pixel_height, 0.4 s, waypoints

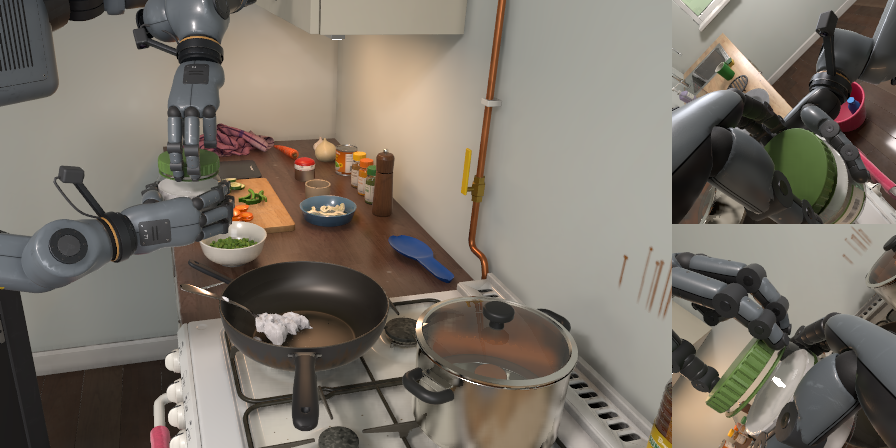R -198 332 866, 11 0 99, 99 1 -11, 84, tips 18 -9 122, 28 92 125, 6 90 125, -16 90 121. L -199 282 857, 0 100 1, -10 -1 99, 78, tips 19 7 124, 27 -88 125, 6 -87 125, -14 -43 57. Camera 627, 1 40 92, 100 -3 0

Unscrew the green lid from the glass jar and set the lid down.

R192189296500520499484t497515501i500486500m500484498r500493500 L191158348499419499486t498473503i499516500m499513498r500500500
